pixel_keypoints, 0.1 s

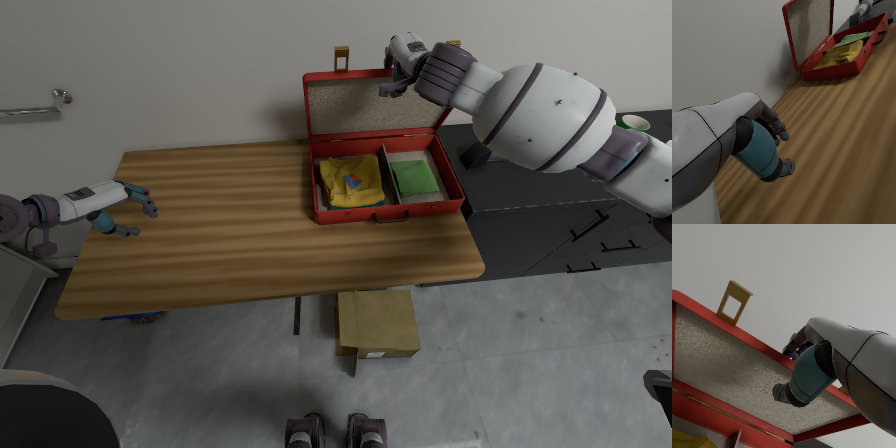R 144 -365 717, -6 3 100, -10 -100 2, 40, tips 21 28 153, 30 89 155, 6 88 155. L -479 -8 698, 10 40 91, -47 82 -31, 35, tips 21 -30 153, 30 -85 155, 6 -86 154. Base. Head 0 56. Camera 728, 0 -56 -83

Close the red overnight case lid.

R572257495558313497556282494t500500501i500500500m500499500 L264458500297509498314478501t500500500i501500500 B500500500
